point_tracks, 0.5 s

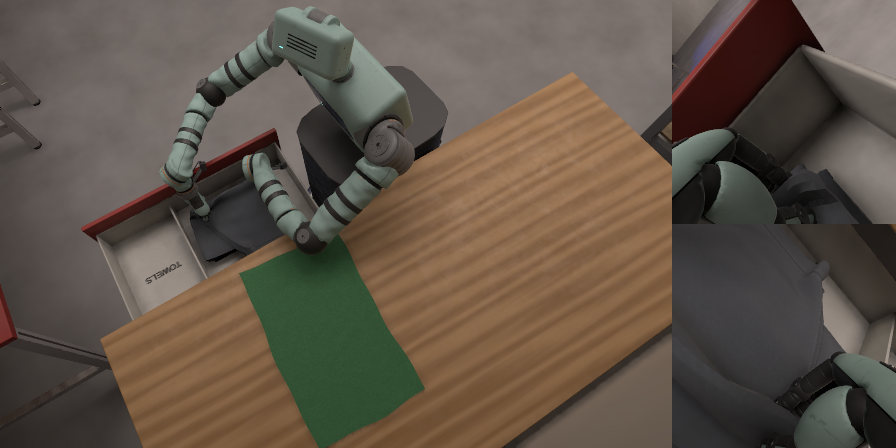R -422 -41 1524, -11 18 98, 51 85 -10, 6, tips 9 26 104, 18 43 105, 3 46 105. L -250 -152 1567, 11 50 86, 51 71 -48, 7, tips 16 -25 104, 18 -45 106, 4 -44 106. Base. Camera 1424, -3 -40 -92
0: (198.6, 202.1, 1.407)
1: (203.2, 207.0, 1.526)
2: (207.1, 213.8, 1.523)
3: (0.009, 0.026, 0.104)
4: (0.018, 0.043, 0.105)
5: (0.003, 0.046, 0.105)
10: (250.8, 154.9, 1.465)
11: (262.0, 180.1, 1.561)
12: (258.6, 174.8, 1.574)
13: (0.016, -0.025, 0.104)
14: (0.018, -0.045, 0.106)
15: (0.004, -0.044, 0.106)
base: (0.000, 0.000, 0.000)

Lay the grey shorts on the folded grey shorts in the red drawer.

0: (198.6, 202.3, 1.409)
1: (200.0, 201.5, 1.530)
2: (210.4, 219.9, 1.523)
3: (0.013, 0.012, 0.104)
4: (0.017, 0.076, 0.103)
5: (0.004, 0.074, 0.104)
10: (250.7, 155.0, 1.465)
11: (264.2, 183.7, 1.553)
12: (256.3, 171.4, 1.583)
13: (0.013, -0.013, 0.104)
14: (0.018, -0.066, 0.105)
15: (0.003, -0.066, 0.105)
